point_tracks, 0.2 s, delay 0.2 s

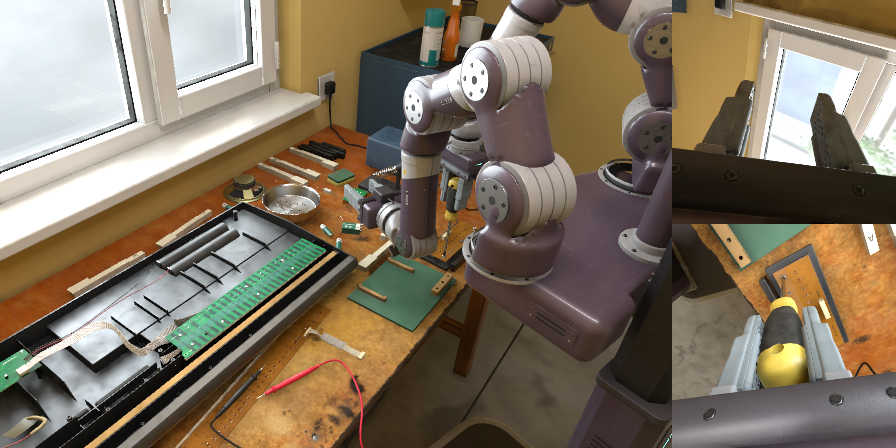R 253 -53 1174, -3 82 57, -55 -49 67, 33. L 55 -76 1202, -44 -48 76, -90 23 -37, 50. Base. Camera 1553, 4 -82 -57
0: (462.0, 148.0, 1.106)
1: (461.5, 203.9, 1.157)
2: (444.4, 192.8, 1.192)
10: (387.8, 213.9, 1.110)
11: (345.8, 191.8, 1.188)
12: (373.9, 185.4, 1.215)
base: (0.000, 0.000, 0.000)

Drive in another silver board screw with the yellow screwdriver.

0: (463.1, 145.1, 1.103)
1: (457.1, 197.9, 1.164)
2: (450.6, 193.6, 1.177)
10: (387.7, 213.9, 1.111)
11: (345.6, 191.8, 1.189)
12: (373.8, 185.4, 1.215)
